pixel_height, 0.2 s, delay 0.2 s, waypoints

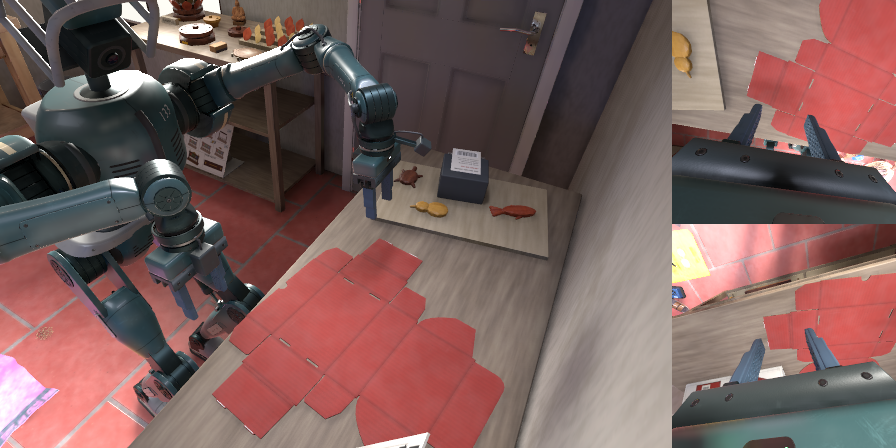R -200 559 456, 10 99 -6, 51 0 86, 57. L 96 553 695, 11 99 -7, -51 -1 -86, 60. Base. Camera 742, 1 66 75, 100 -2 0

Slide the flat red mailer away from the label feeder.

R226324156497500495465 L393217159497500495465 B500500500
